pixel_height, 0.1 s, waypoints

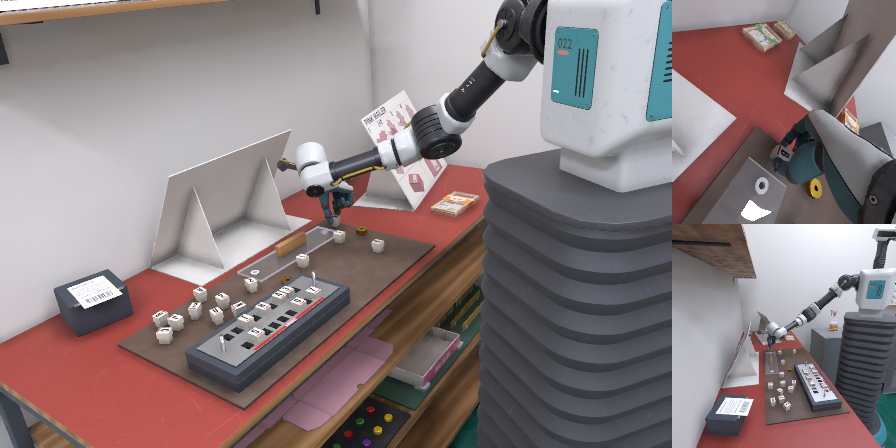R -50 600 1421, 0 100 0, 50 0 86, 6, tips 15 32 124, 16 61 125, 6 44 72, -10 40 64, -21 39 58. Base. Camera 637, -3 40 92, 100 7 0

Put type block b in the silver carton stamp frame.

R333216037500499500494t501512496i502488496m500500499r500500498l500500499 B500500500
